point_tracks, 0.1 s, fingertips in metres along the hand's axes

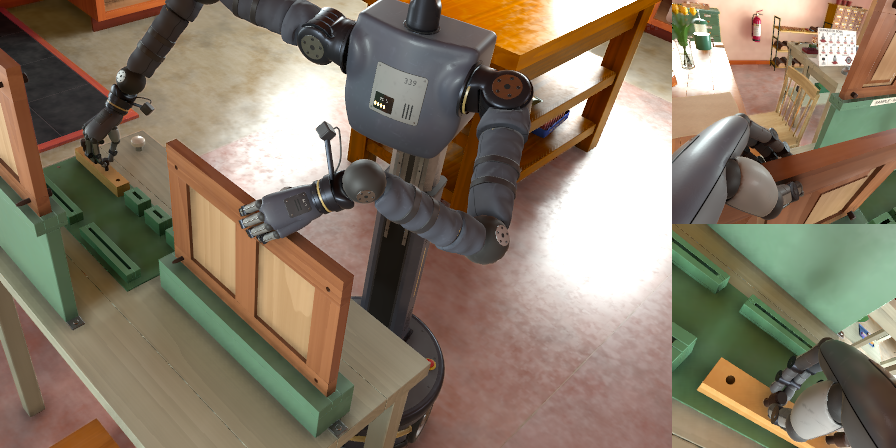R -606 -170 1836, -10 75 65, -71 40 -58, 9, tips 15 33 124, 23 57 126, 6 57 125, -10 40 59, -21 40 54. L -145 -21 1259, -56 16 82, 75 -32 58, 18, tips 17 -31 124, 22 -65 126, 4 -63 124, -13 -62 121, -26 -60 108. Base. Camera 1194, 10 -76 -65
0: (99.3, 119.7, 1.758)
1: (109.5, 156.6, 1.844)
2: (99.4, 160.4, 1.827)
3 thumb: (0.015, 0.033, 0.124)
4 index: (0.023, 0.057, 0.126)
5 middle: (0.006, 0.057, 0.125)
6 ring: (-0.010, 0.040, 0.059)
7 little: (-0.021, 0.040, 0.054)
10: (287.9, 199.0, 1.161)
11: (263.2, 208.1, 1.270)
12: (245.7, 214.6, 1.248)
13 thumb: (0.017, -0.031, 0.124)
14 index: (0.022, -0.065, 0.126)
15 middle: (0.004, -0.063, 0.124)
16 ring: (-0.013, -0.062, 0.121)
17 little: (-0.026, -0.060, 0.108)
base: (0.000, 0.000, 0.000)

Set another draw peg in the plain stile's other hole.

0: (99.1, 119.5, 1.758)
1: (107.8, 157.0, 1.841)
2: (100.9, 159.6, 1.830)
3 thumb: (0.016, 0.044, 0.121)
4 index: (0.022, 0.051, 0.124)
5 middle: (0.006, 0.052, 0.123)
6 ring: (-0.010, 0.041, 0.057)
7 little: (-0.021, 0.040, 0.052)
10: (287.5, 199.6, 1.162)
11: (259.6, 210.0, 1.267)
12: (248.9, 214.1, 1.253)
13 thumb: (0.020, -0.063, 0.110)
14 index: (0.021, -0.049, 0.121)
15 middle: (0.004, -0.053, 0.120)
16 ring: (-0.012, -0.059, 0.120)
17 little: (-0.026, -0.059, 0.108)
